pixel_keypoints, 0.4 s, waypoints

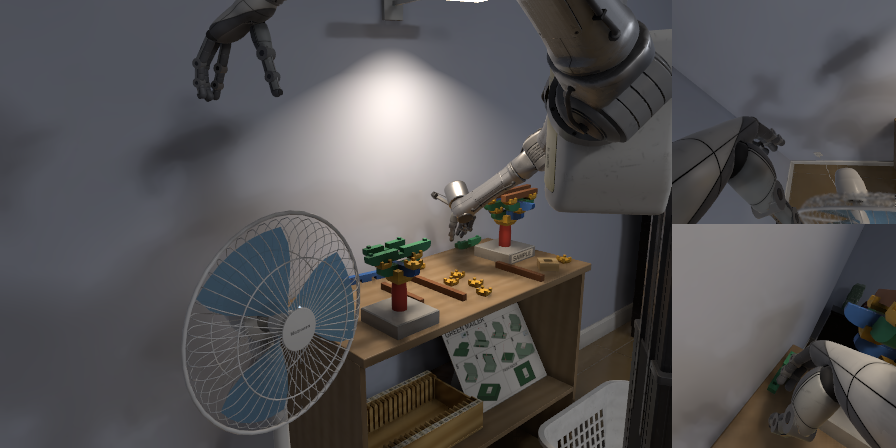R 445 42 1928, -14 86 48, 70 -26 66, 40, tips 14 22 134, 26 79 135, 7 78 135, -11 44 71. L -148 -216 841, 5 97 25, 94 4 -35, 104, tips 9 10 133, 25 -112 135, 6 -113 135, -11 -113 131. Base. Camera 629, -5 -97 -26

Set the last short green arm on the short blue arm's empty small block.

R626473500615518502621513498t508547492i503551490m500535503r499506533 L401181500 B500500500
